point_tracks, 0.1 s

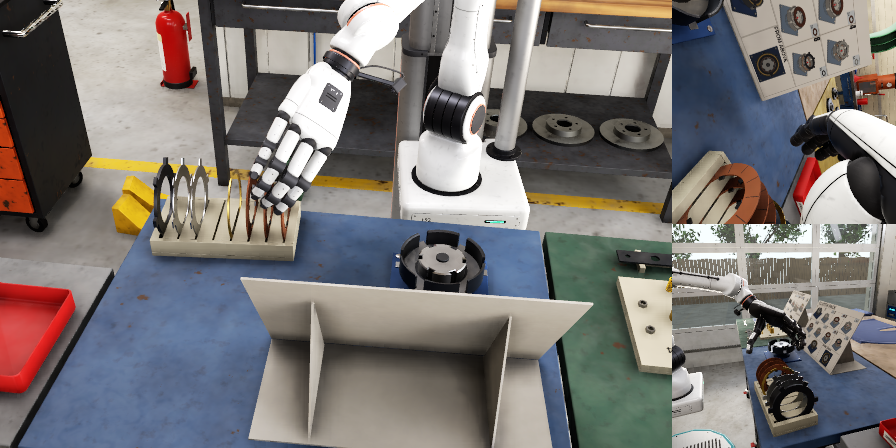R -95 -94 1253, -61 56 56, -7 67 -74, 136, tips 21 -32 166, 30 164 167, 5 166 168, -17 166 162, -40 162 135. Base. Camera 850, 1 -79 -61
0: (321.8, 125.2, 1.186)
1: (286.0, 142.8, 1.311)
2: (274.8, 198.1, 1.196)
3: (0.021, -0.032, 0.166)
4: (0.030, 0.164, 0.167)
5: (0.005, 0.166, 0.168)
6: (-0.017, 0.166, 0.162)
7: (-0.040, 0.162, 0.135)
base: (0.000, 0.000, 0.000)

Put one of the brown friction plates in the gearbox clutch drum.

0: (320.3, 135.5, 1.204)
1: (285.9, 152.3, 1.330)
2: (274.9, 207.6, 1.215)
3: (0.021, -0.019, 0.173)
4: (0.030, 0.153, 0.174)
5: (0.005, 0.152, 0.177)
6: (-0.017, 0.154, 0.171)
7: (-0.040, 0.149, 0.144)
